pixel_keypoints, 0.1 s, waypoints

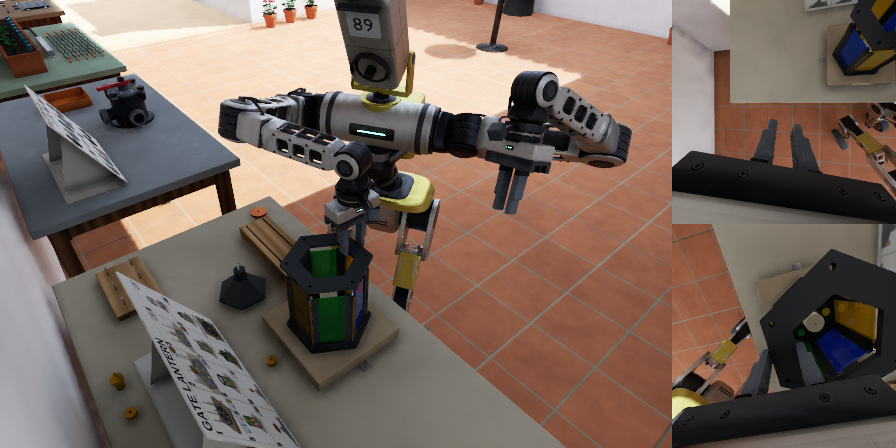R 35 45 968, 2 79 61, -79 38 -47, 34. L 316 -35 823, -13 95 29, -41 -32 86, 20. Base. Camera 873, -1 -79 -62

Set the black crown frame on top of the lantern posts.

R515468508522529504507541509 L683375500 B500500500
